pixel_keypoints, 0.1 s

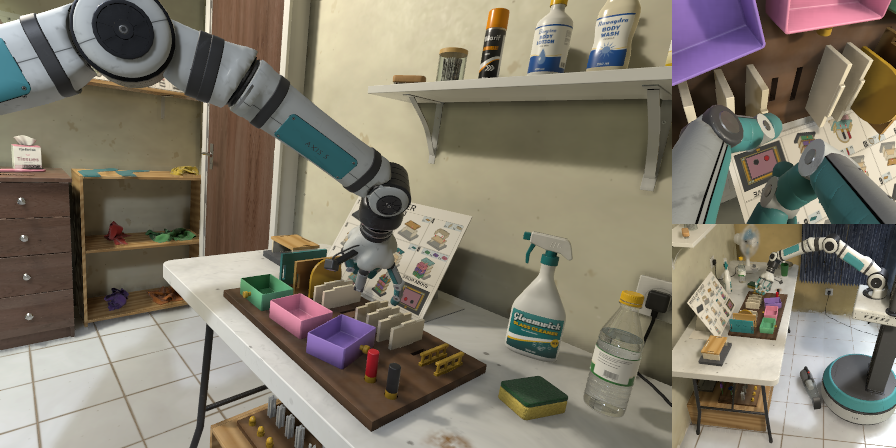R 53 115 816, -12 68 72, 27 -67 69, 30, tips 0 -16 147, -20 7 93, 15 21 147, -15 21 146, -76 -25 147. Base. Camera 1153, 10 -97 -20

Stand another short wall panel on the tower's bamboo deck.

R548527506542605489540578495i500500501m500501500r500500500l500500500 B500500500
